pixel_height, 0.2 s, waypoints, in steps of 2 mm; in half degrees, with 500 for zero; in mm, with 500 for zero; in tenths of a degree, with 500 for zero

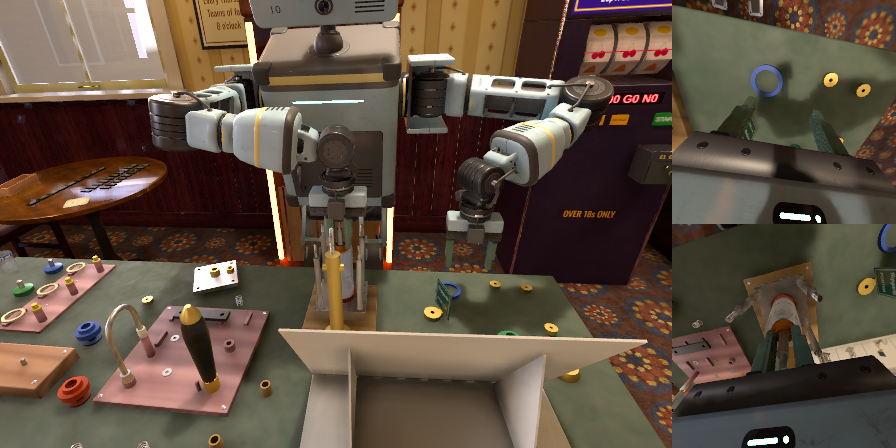R -9 398 661, 0 100 0, 99 0 -13, 22. L 284 486 695, 0 100 0, 98 0 -19, 76. Base. Camera 1346, -2 47 88, 100 5 0

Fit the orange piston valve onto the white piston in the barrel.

R339241474500500500509 L454269415500502501500
